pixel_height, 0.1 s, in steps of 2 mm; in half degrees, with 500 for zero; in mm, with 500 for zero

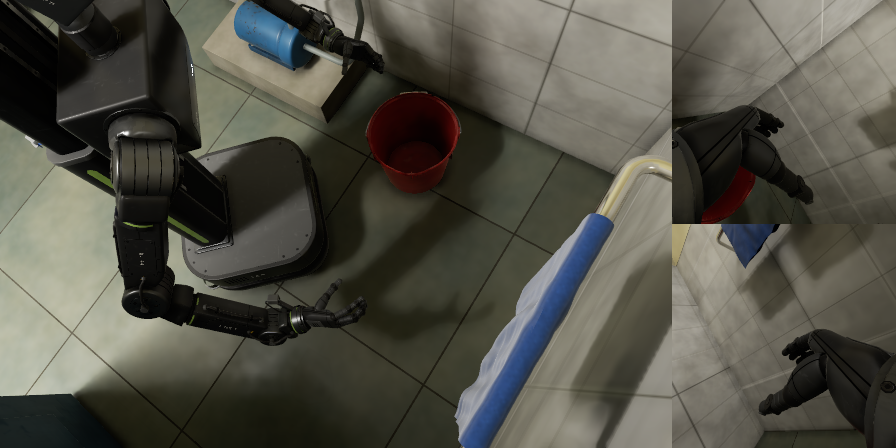R -177 1060 189, 69 10 72, 69 -37 -61, 69, tips 13 0 106, 18 81 106, 3 83 105, -10 82 102, -24 83 89. L -133 1048 771, 21 -3 -98, -96 -20 -20, 81, tips 13 10 103, 18 -89 104, 3 -89 105, -11 -90 102, -24 -88 86. Camera 1591, -18 93 31, 98 19 0

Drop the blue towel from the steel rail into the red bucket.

R361283294482505503488t500512501i500493501m500496501r500500500l500500500 L359067271500500500500
